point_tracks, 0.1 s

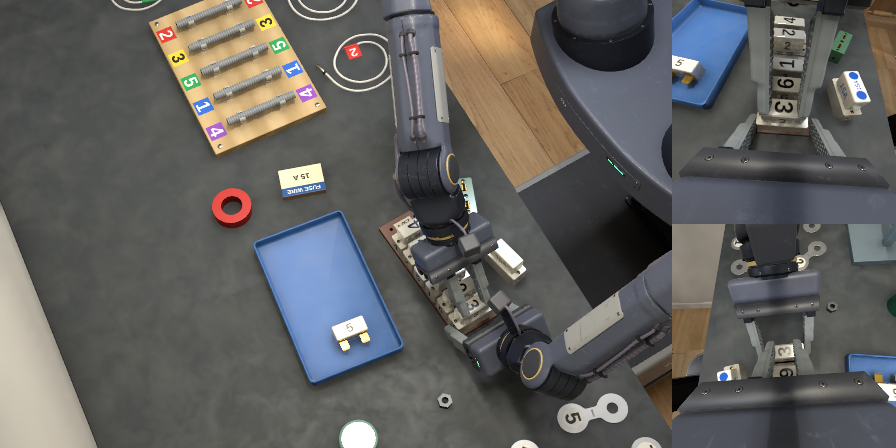R 199 112 1624, 34 81 48, -86 47 -19, 26. L 209 142 1670, -35 -22 91, 85 -47 21, 75. Camera 1575, -3 -46 -89
0: (448.2, 233.1, 1.567)
1: (485.2, 292.3, 1.629)
2: (458.8, 307.5, 1.620)
10: (514.8, 344.4, 1.560)
11: (501.0, 303.0, 1.680)
12: (448.5, 334.3, 1.660)

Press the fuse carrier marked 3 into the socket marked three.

0: (445.1, 228.8, 1.556)
1: (487.2, 288.5, 1.614)
2: (450.1, 304.9, 1.611)
10: (514.6, 344.6, 1.560)
11: (498.2, 304.8, 1.679)
12: (451.1, 332.7, 1.661)
